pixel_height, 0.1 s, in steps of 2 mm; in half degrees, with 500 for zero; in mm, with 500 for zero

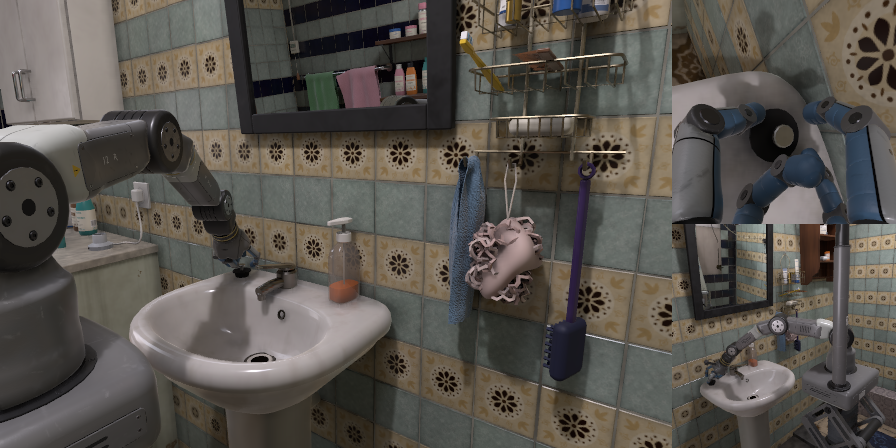R -242 306 999, 6 75 66, 100 0 -9, 43, tips 0 -28 123, 28 0 123, 0 28 123, 17 0 79. Camera 1142, 0 21 98, 100 2 0

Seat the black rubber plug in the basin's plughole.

R240263417500500500500t500500500i500500500m500500500r500500500
